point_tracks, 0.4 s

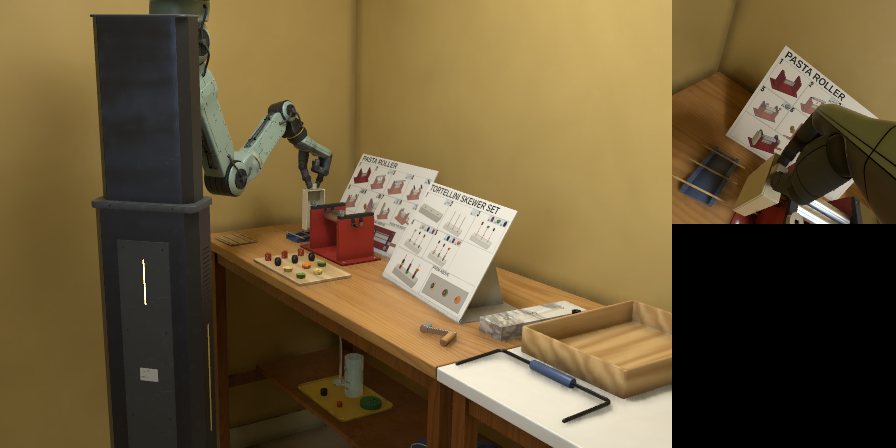R -71 -132 2640, -2 97 25, 87 -10 48, 0, tips 20 42 148, 22 70 150, 8 54 76, -13 52 67. Base. Camera 1523, 1 -97 -23
0: (313.3, 144.7, 2.611)
1: (309.9, 182.1, 2.636)
2: (315.5, 181.6, 2.645)
3: (0.020, 0.042, 0.148)
4: (0.022, 0.070, 0.150)
5: (0.008, 0.054, 0.076)
6: (-0.013, 0.052, 0.067)
base: (0.000, 0.000, 0.000)

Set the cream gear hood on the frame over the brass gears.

0: (317.9, 149.9, 2.616)
1: (315.3, 187.2, 2.641)
2: (320.8, 186.6, 2.650)
3: (0.023, 0.061, 0.142)
4: (0.024, 0.052, 0.143)
